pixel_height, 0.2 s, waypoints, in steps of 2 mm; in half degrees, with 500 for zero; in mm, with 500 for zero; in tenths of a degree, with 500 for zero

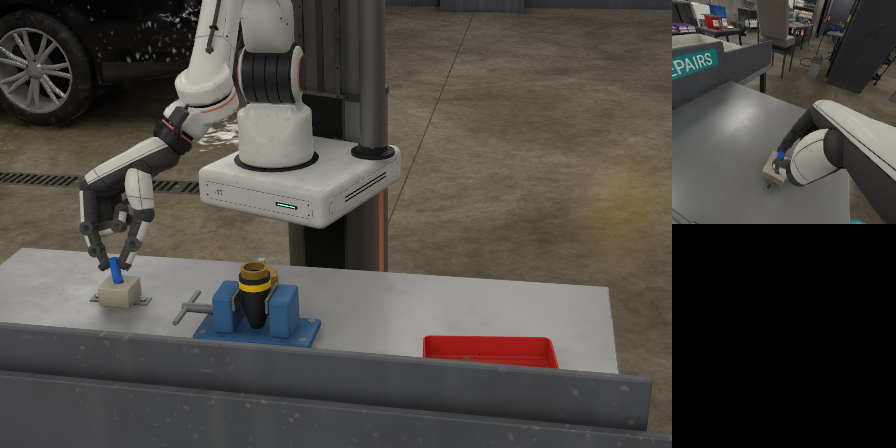R -350 600 1348, -3 90 -42, -100 1 9, 0, tips 21 51 176, 23 82 178, 9 63 95, -14 58 84, -30 58 76. Base. Camera 1521, -1 38 93, 100 2 0

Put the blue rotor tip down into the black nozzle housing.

R112240475500500500499t501512497i501489496m500500496r499501497l500501498 B500500500
